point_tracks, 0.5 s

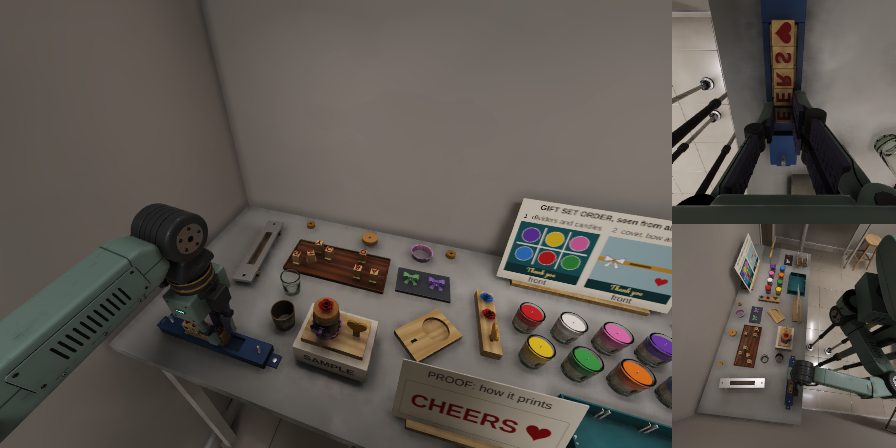R -224 203 531, 0 78 62, 31 -59 74, 18. Base. Camera 539, 0 -78 -62
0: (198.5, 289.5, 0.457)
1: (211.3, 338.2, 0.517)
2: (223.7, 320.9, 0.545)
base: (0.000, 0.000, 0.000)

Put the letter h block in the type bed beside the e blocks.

0: (197.2, 286.8, 0.452)
1: (209.2, 337.6, 0.511)
2: (223.8, 317.5, 0.543)
